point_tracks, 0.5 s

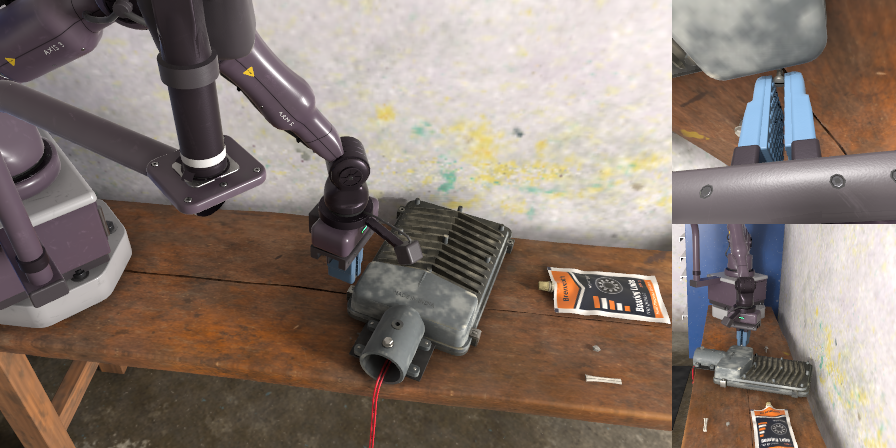R 12 61 879, -1 74 67, -48 59 -65, 6. Camera 695, 0 -74 -67
0: (345.1, 201.3, 0.798)
1: (348.0, 261.1, 0.887)
2: (339.1, 272.9, 0.870)

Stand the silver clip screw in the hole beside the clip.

0: (345.0, 205.5, 0.803)
1: (347.9, 264.8, 0.892)
2: (339.2, 276.3, 0.875)
